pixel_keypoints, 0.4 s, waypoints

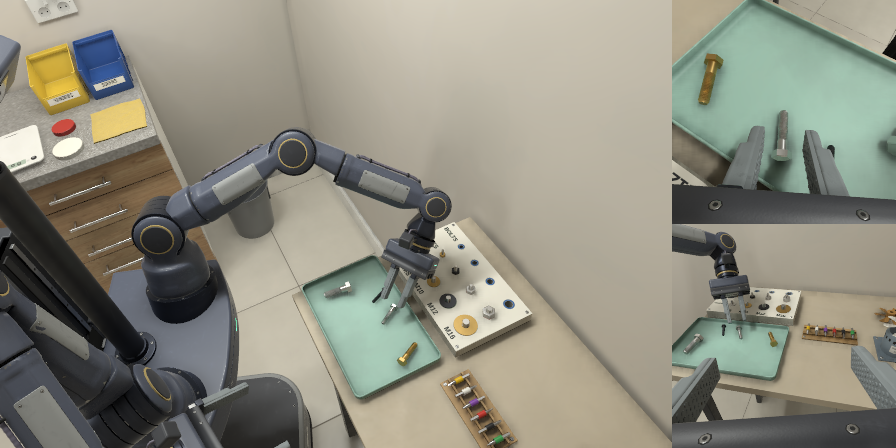R -114 293 777, 79 -25 56, 60 51 -62, 110. L 128 163 1142, -35 92 19, -79 -40 47, 32. Base. Camera 1023, -11 -66 -75

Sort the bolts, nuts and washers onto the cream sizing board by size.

R348848500403744500447840500 L577546520549611518565626521 B500500500
